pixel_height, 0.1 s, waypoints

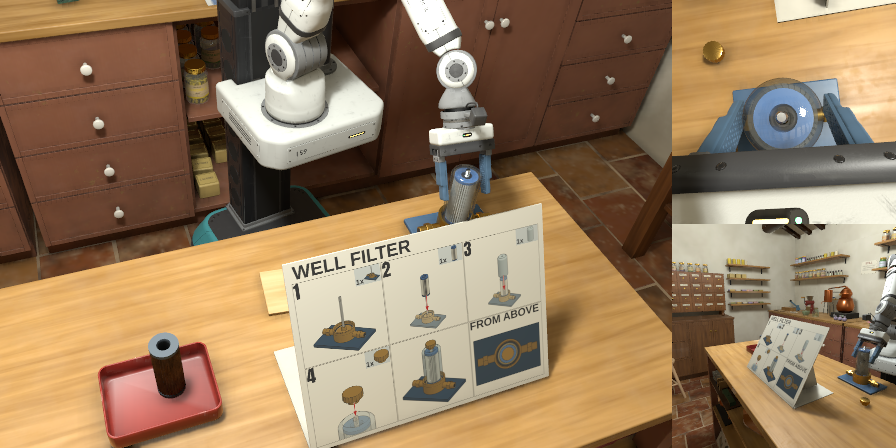R 295 835 954, 16 84 -52, -96 0 -29, 75. Camera 956, 4 70 71, 100 -6 0

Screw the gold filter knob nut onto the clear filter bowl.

R465183133499501501513
